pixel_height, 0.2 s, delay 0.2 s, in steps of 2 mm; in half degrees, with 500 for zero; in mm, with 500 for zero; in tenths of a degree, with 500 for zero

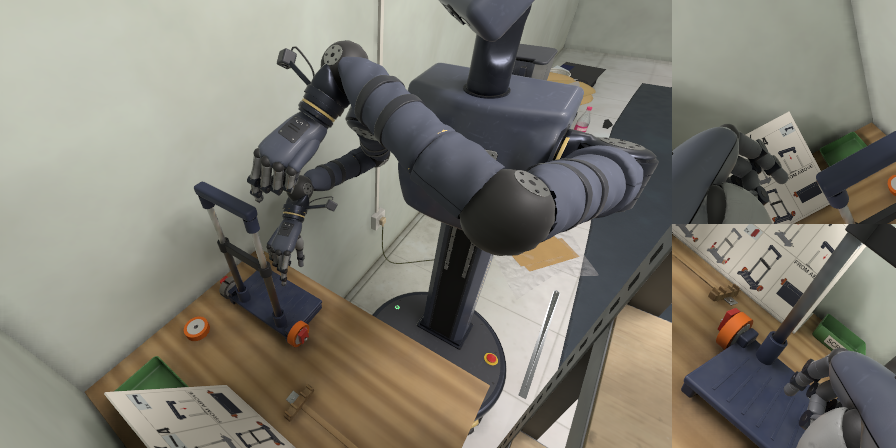R -160 735 617, -1 96 -26, -40 -24 -88, 50, tips 15 2 125, 15 91 126, 6 44 74, -10 40 66, -21 39 60. L -128 362 488, -28 96 5, 62 14 77, 29, tips 15 -16 125, 15 -77 125, 6 -44 75, -10 -40 66, -21 -39 60. Base. Camera 1545, -4 68 73, 100 6 0

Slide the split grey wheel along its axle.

R257262410515524507501t500500500i500500500m500500500r500500500l500500500 L247192590501498509499t500500500i499500500m500500500r500500500l500500500
